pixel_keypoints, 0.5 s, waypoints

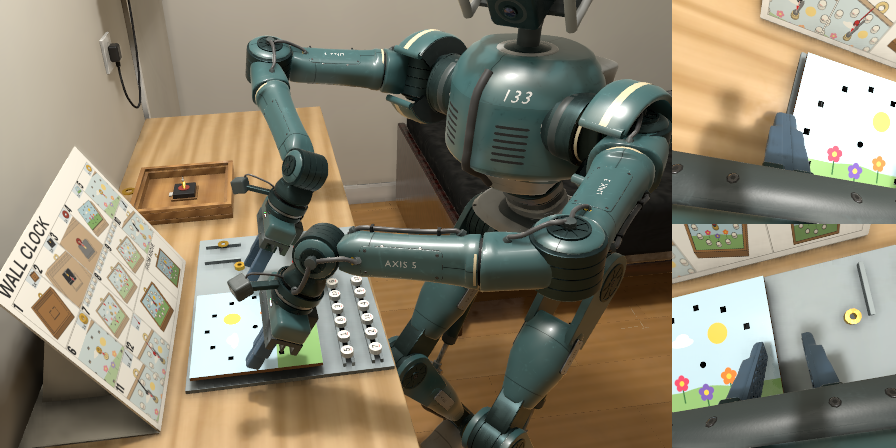R -148 78 1083, -47 80 37, -16 -49 86, 38. L -117 195 887, -47 77 44, -18 -57 80, 0. Base. Camera 690, -3 -85 -52

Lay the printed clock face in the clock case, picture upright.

R445483500417578500415551500 L456619506420698505420713505 B500500500
